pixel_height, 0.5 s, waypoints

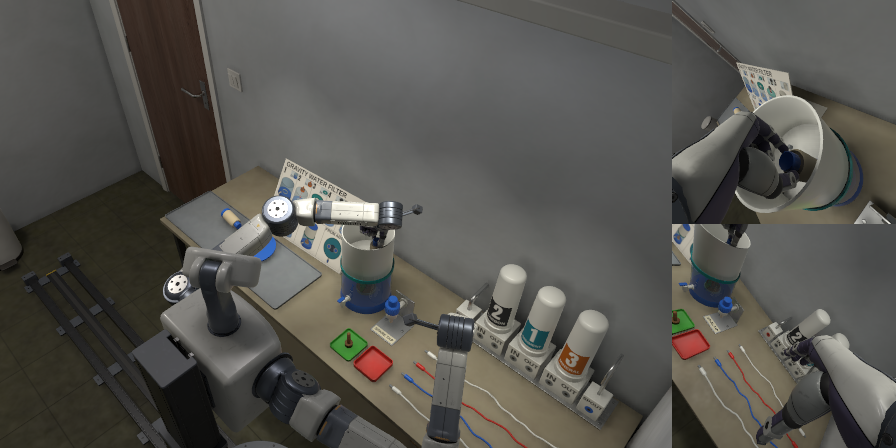R 265 1116 780, 0 100 0, 37 0 93, 96, tips 15 -12 123, 21 106 124, 4 106 125, -13 107 122, -28 104 102. L 122 1214 1263, 0 100 0, 38 0 -92, 14, tips 15 -26 125, 15 -67 126, 6 -43 74, -10 -40 66, -22 -39 60. Base. Camera 1519, -1 67 74, 100 1 0

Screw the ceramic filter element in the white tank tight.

R446345404500500500500t500500500 L376239303500492500486t502482495i502517495m500500497r500500497l501500497 B500500500
